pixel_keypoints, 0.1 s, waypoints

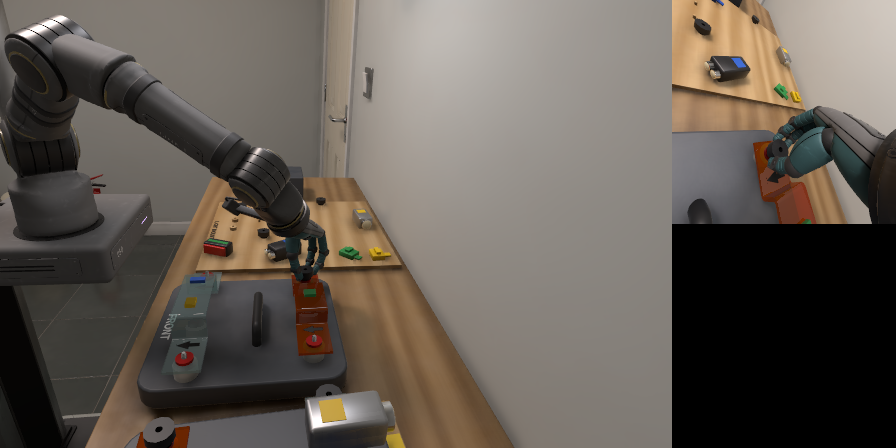R -52 79 684, -5 92 40, 64 -28 72, 18, tips 11 23 104, 21 53 105, 5 54 104. Base. Camera 424, 5 -91 -40

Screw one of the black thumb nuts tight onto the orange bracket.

R470469502462568515475564489t507536483i497483493m500486494 B500499500
